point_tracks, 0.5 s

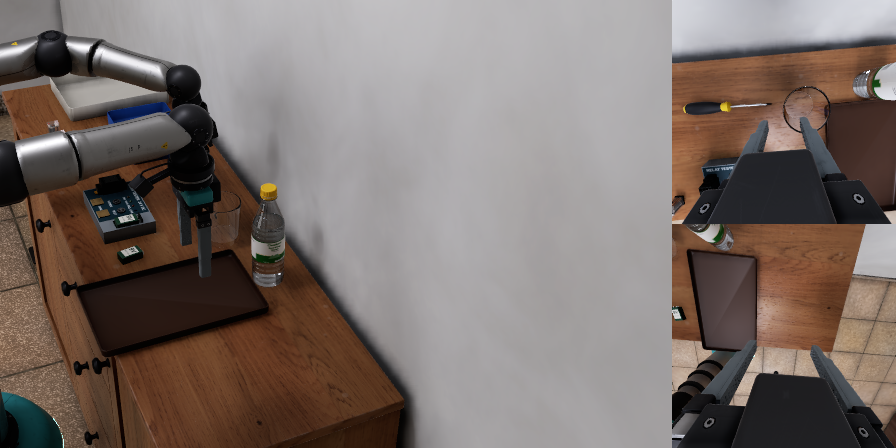R -224 47 1486, -5 82 57, 45 53 -72, 80. L -264 -88 1916, 12 79 60, 45 49 -75, 46. Camera 1160, 5 -82 -57
0: (191.3, 189.1, 1.418)
1: (184.0, 235.3, 1.522)
2: (205.1, 270.0, 1.450)
10: (194.0, 130.3, 1.845)
11: (212.1, 187.4, 1.892)
12: (201.1, 172.8, 1.941)

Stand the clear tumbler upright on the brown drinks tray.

0: (191.5, 189.2, 1.418)
1: (184.1, 235.4, 1.523)
2: (205.3, 270.1, 1.450)
10: (201.3, 145.1, 1.868)
11: (219.0, 201.2, 1.915)
12: (207.9, 186.4, 1.965)
